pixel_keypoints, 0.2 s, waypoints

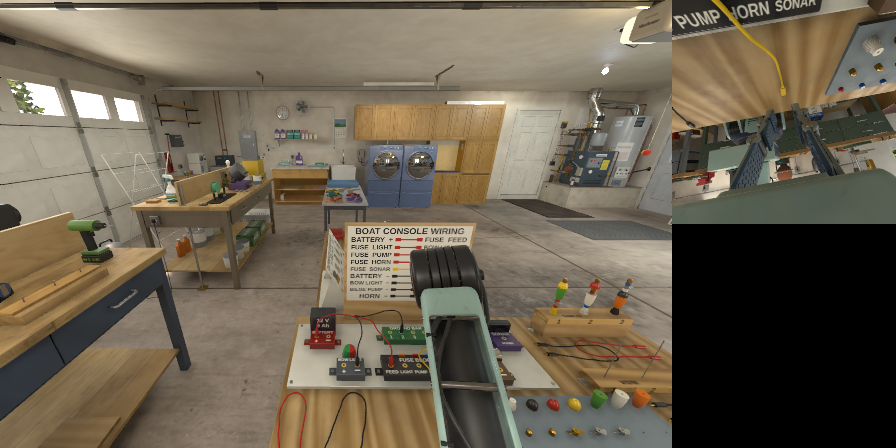R 304 412 577, 9 91 -40, 99 -4 12, 30. Base. Camera 683, 0 -94 -34

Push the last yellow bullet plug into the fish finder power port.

R614679521616763516636762508 B500500500
